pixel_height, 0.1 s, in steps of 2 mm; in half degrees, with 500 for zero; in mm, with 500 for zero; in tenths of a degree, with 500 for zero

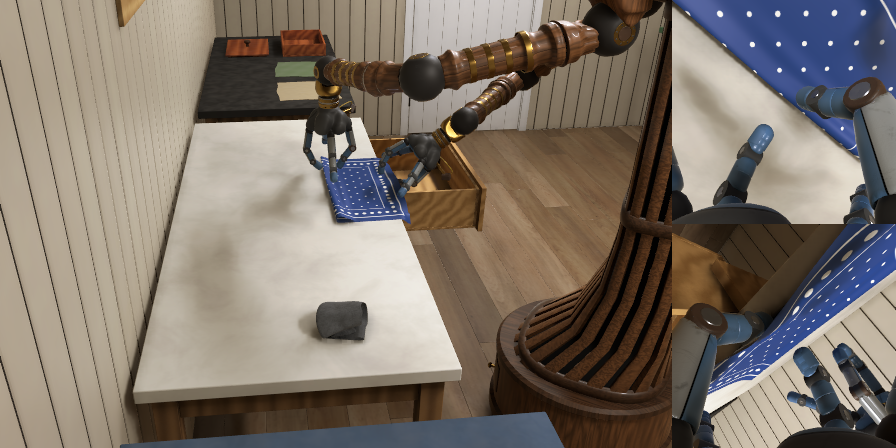R 159 859 1917, -79 60 -8, -60 -80 -6, 36, tips 0 -28 179, 145 0 158, 0 28 179, -145 0 158. L -22 806 1894, 0 100 0, 99 0 10, 40, tips 0 30 179, 146 0 158, 0 -30 179, -143 0 160. Base. Camera 1689, 0 47 88, 100 0 0

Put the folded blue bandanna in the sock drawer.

R387175415500500500496t500503500i500500500m500497500r500500500 L329166437t500500500i500500500m500500500r496500496 B500500500
